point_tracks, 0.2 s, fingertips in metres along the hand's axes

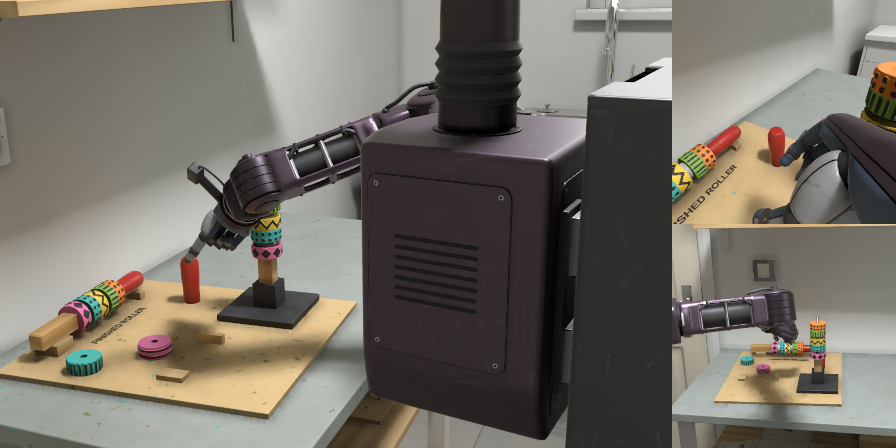R -211 39 1256, -62 72 30, 12 -29 95, 28, tips 12 11 105, 13 68 106, 5 36 63, -8 34 55, -18 33 50. Base. Camera 541, -2 -96 -29
0: (242.0, 190.4, 1.220)
1: (190.6, 254.0, 1.233)
2: (199.5, 243.9, 1.279)
3 thumb: (0.012, 0.011, 0.105)
4 index: (0.013, 0.068, 0.106)
5 middle: (0.005, 0.036, 0.063)
6 ring: (-0.008, 0.034, 0.055)
7 little: (-0.018, 0.033, 0.050)
base: (0.000, 0.000, 0.000)

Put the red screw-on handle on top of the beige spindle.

0: (228.5, 190.6, 1.257)
1: (179.5, 249.4, 1.284)
2: (193.2, 239.9, 1.328)
3 thumb: (0.013, 0.011, 0.105)
